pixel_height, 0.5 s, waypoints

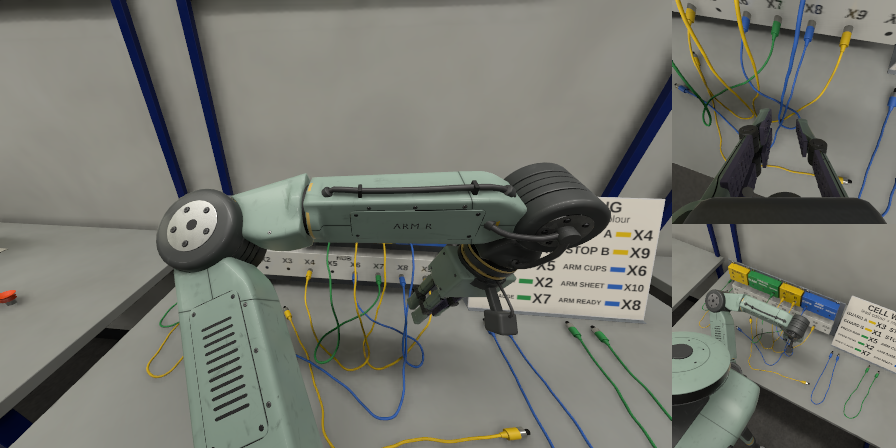R 165 319 287, -19 93 31, 98 15 14, 30. Base. Camera 481, 0 46 89, 100 0 0

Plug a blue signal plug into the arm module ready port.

R330322133492435488500
